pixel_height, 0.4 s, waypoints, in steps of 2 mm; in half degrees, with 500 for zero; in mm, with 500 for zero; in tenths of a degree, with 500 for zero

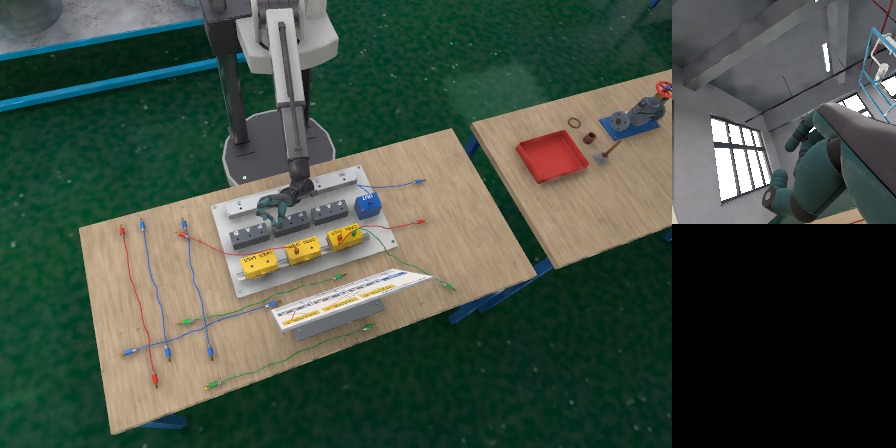R -97 1249 593, -16 -1 -99, -70 -71 12, 9, tips 17 27 104, 18 67 105, 6 36 87, -8 31 78, -18 32 70. Base. Camera 2276, 8 90 43, 100 -9 0

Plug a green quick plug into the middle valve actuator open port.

R261221512499531462499t500500500i500501500m500500500r500500500l500500500 B500500500
